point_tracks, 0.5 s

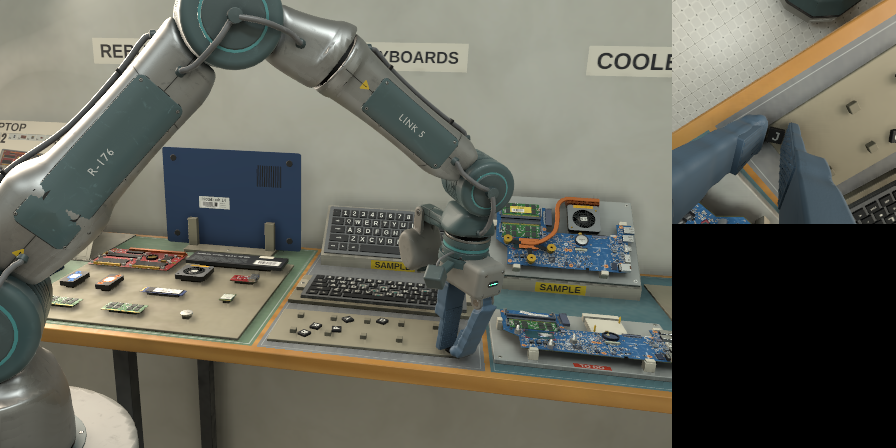R 167 173 889, -8 92 38, -52 -36 78, 18. Base. Camera 427, 2 -96 -27
0: (460.8, 267.5, 0.844)
1: (457.0, 347.1, 0.874)
2: (439.8, 333.9, 0.904)
base: (0.000, 0.000, 0.000)

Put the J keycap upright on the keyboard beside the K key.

0: (465.2, 269.0, 0.837)
1: (461.5, 349.4, 0.867)
2: (443.0, 336.5, 0.895)
